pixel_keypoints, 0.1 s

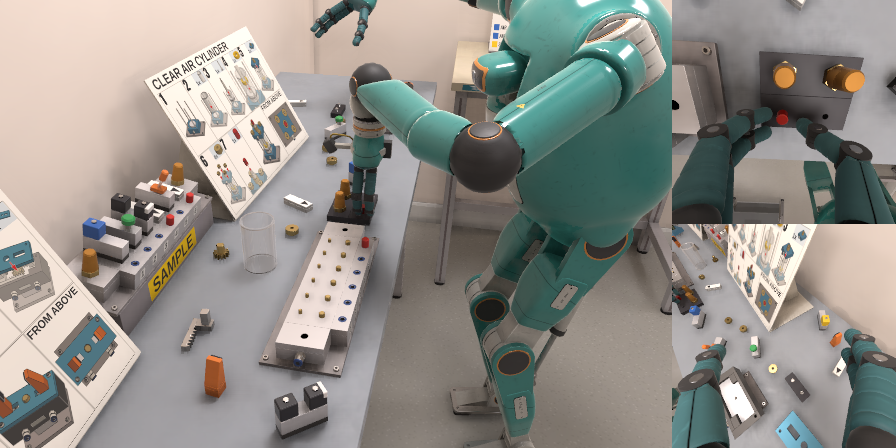R 2 -476 1459, -56 82 -9, -67 -39 63, 126, tips 0 -75 146, 12 74 147, -12 74 147. L 59 -40 1116, -1 85 53, 21 -51 83, 26, tips 0 22 146, 12 -21 147, -12 -21 146. Base. Camera 1438, 0 -85 -53

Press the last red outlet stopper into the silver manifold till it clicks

R526161500t500500500i500500500m500500500 L531383501531462497527476504t500495500i500506500m500504500
